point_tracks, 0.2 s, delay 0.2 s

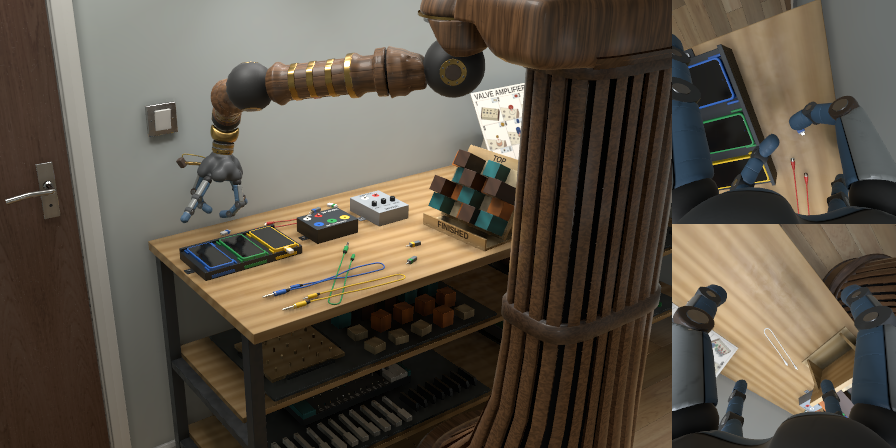R 677 -320 2400, 1 92 39, -83 22 -51, 195, tips 0 -110 179, 109 0 179, 0 109 179, -109 0 179. L -337 -25 2263, -15 95 28, -89 -25 39, 27, tips 0 23 163, 146 0 158, 0 -23 163, -144 0 159. Base. Camera 938, -1 -92 -39
0: (567.0, 75.1, 2.353)
1: (587.3, 109.6, 2.455)
2: (537.3, 120.9, 2.346)
3: (0.000, -0.110, 0.179)
4: (0.109, 0.000, 0.179)
5: (0.000, 0.109, 0.179)
6: (-0.109, 0.000, 0.179)
10: (219.1, 172.5, 2.230)
11: (207.6, 211.9, 2.273)
12: (221.6, 216.0, 2.254)
13: (0.000, 0.023, 0.163)
14: (0.146, 0.000, 0.158)
15: (0.000, -0.023, 0.163)
16: (-0.144, 0.000, 0.159)
base: (0.000, 0.000, 0.000)

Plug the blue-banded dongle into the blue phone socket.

0: (566.9, 75.1, 2.353)
1: (587.2, 109.6, 2.455)
2: (537.2, 120.9, 2.346)
10: (218.7, 179.1, 2.253)
11: (215.7, 216.4, 2.315)
12: (228.8, 219.7, 2.293)
13: (0.000, 0.023, 0.162)
15: (0.001, -0.023, 0.162)
16: (-0.147, 0.000, 0.156)
base: (0.000, 0.000, 0.001)
